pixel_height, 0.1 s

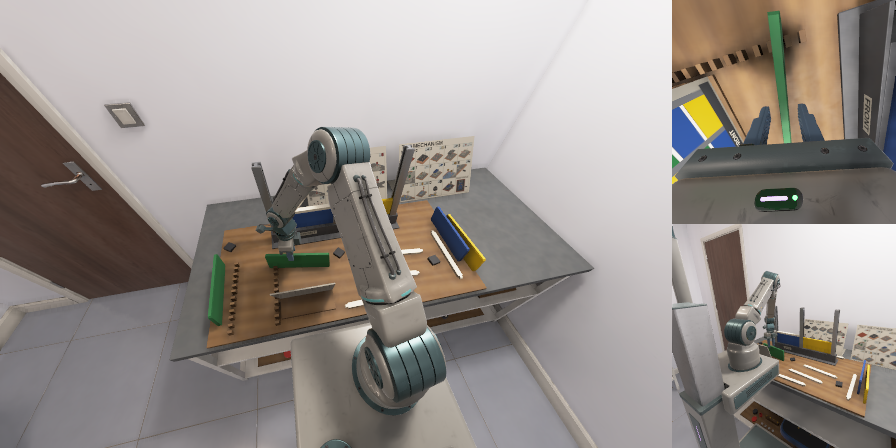R -174 739 486, 1 100 0, -2 1 100, 36. Base. Head -11 49. Camera 854, 0 76 65, 100 0 0

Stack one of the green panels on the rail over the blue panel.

R292256090500500500500 B500500500 E501500
